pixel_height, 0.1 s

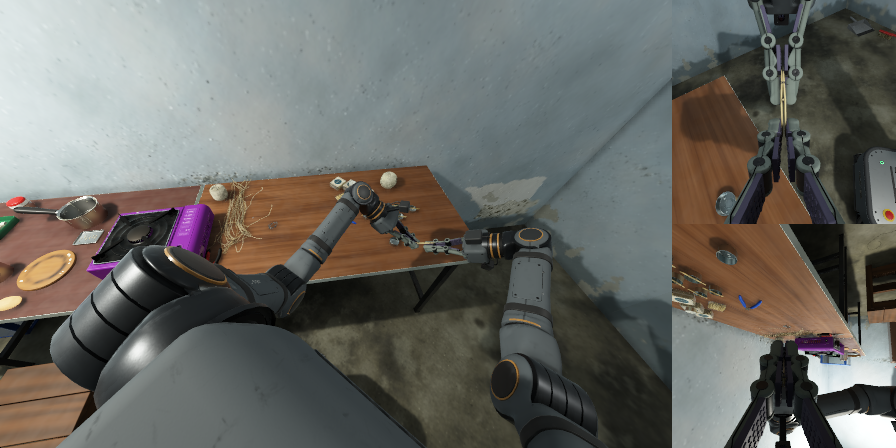R 281 556 375, -73 57 37, -42 6 -91, 1. L 234 565 397, 76 57 -31, -41 6 -91, 4. Camera 760, 0 77 64, 100 0 0

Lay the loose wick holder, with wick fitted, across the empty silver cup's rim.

R430246204500500500515 L412241197500500500496
